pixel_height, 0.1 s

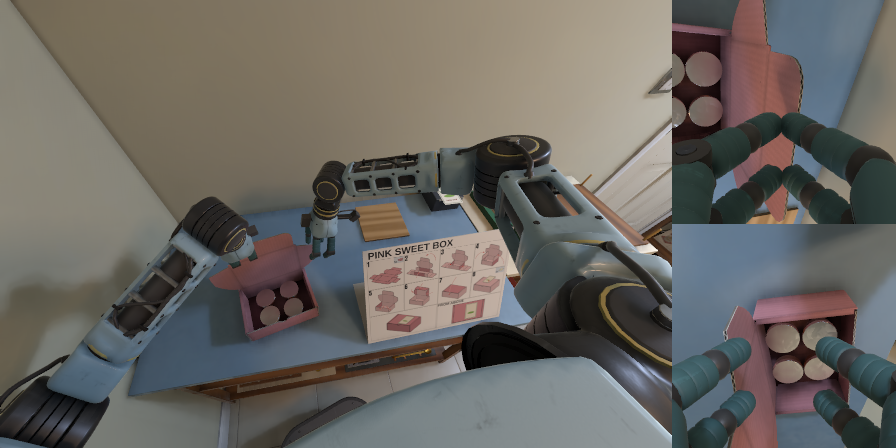R -51 565 387, -19 98 -7, 27 -1 -96, 37, tips 18 -27 131, 19 26 131, -19 26 131, -19 -26 131. L -220 485 332, -20 88 43, -41 -48 78, 0, tips 19 5 132, 19 -9 132, -19 -8 132, -19 6 132. Base. Head -26 50. Camera 796, 0 77 64, 100 0 0

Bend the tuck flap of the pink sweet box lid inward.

R310236223500488501501t500500500i500500500m500500500r500500500 L240226315501510503500t500495497i500507497m500506497r500492497 B500500500
